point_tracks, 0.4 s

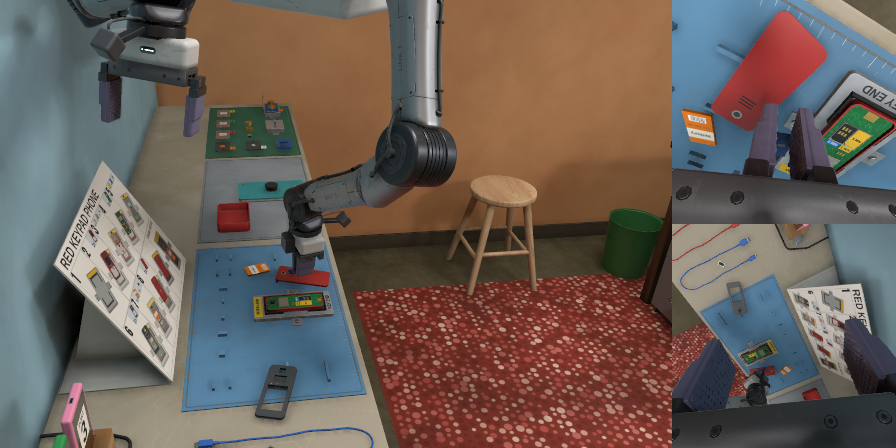R -236 -136 775, -16 92 34, -98 -18 1, 94. L -72 93 1332, -8 81 58, 40 55 -73, 15. Base. Camera 771, 2 -88 -48
0: (156.4, 19.2, 0.734)
1: (194.3, 124.8, 0.775)
2: (106.8, 109.0, 0.776)
10: (304.6, 220.8, 1.263)
11: (304.9, 270.3, 1.320)
12: (299.2, 260.7, 1.345)
base: (0.000, 0.000, 0.000)

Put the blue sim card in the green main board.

0: (156.2, 19.2, 0.734)
1: (194.1, 124.7, 0.775)
2: (106.6, 109.0, 0.776)
10: (284.1, 241.4, 1.221)
11: (310.7, 285.7, 1.277)
12: (308.4, 276.0, 1.303)
